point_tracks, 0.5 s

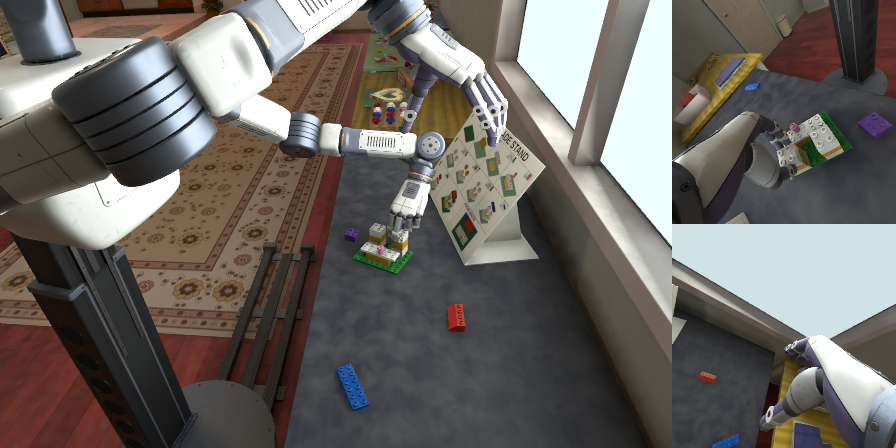R 153 -131 605, 6 82 57, 95 13 -28, 96, tips 15 -12 123, 21 106 124, 4 106 125, -13 107 122, -28 104 102. L 162 21 1124, 0 81 58, 51 -50 70, 26, tips 14 -25 124, 23 -65 126, 6 -66 125, -10 -43 56, -22 -41 51. Base. Camera 734, -6 -82 -57
0: (455.6, 33.8, 0.537)
1: (404.7, 124.4, 0.621)
2: (491.5, 130.2, 0.588)
3: (0.015, -0.012, 0.123)
4: (0.021, 0.106, 0.124)
5: (0.004, 0.106, 0.125)
6: (-0.013, 0.107, 0.122)
7: (-0.028, 0.104, 0.102)
10: (402.9, 190.8, 1.054)
11: (402.4, 226.7, 1.140)
12: (395.0, 235.9, 1.108)
13: (0.014, -0.025, 0.124)
14: (0.023, -0.065, 0.126)
15: (0.006, -0.066, 0.125)
16: (-0.010, -0.043, 0.056)
17: (-0.022, -0.041, 0.051)
base: (0.000, 0.000, 0.000)

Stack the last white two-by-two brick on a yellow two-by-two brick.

0: (455.4, 33.6, 0.537)
1: (404.5, 124.2, 0.621)
2: (491.3, 130.1, 0.588)
10: (402.8, 192.8, 1.057)
11: (401.2, 229.9, 1.138)
12: (396.2, 236.1, 1.116)
13: (0.019, -0.059, 0.111)
14: (0.021, -0.046, 0.119)
15: (0.005, -0.051, 0.119)
17: (-0.021, -0.041, 0.052)
